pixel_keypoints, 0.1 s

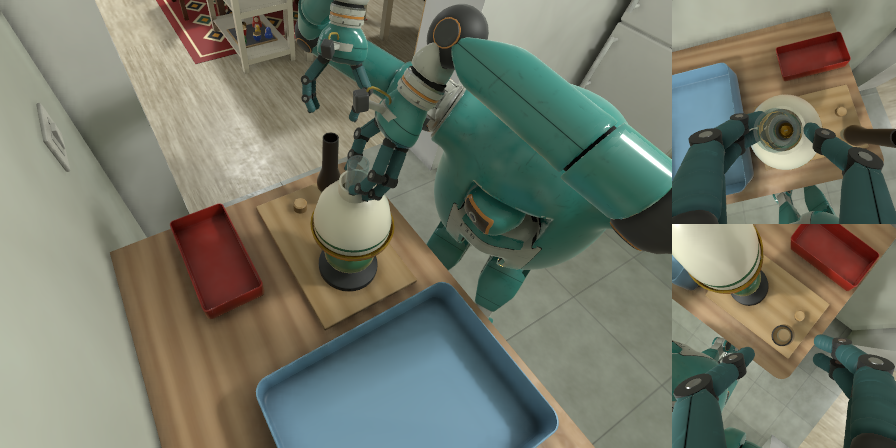R -5 -223 746, -15 81 56, -94 -30 19, 65, tips 0 -42 146, 12 41 146, -12 41 147. L 33 -74 607, -49 66 57, -24 -73 64, 43, tips 0 30 145, 12 -27 147, -12 -33 147. Base. Camera 721, 3 -59 -81

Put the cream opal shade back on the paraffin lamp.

R506227500518335499475318501i500501500 L565337504516416496525446512t500485496i500505499m500518495
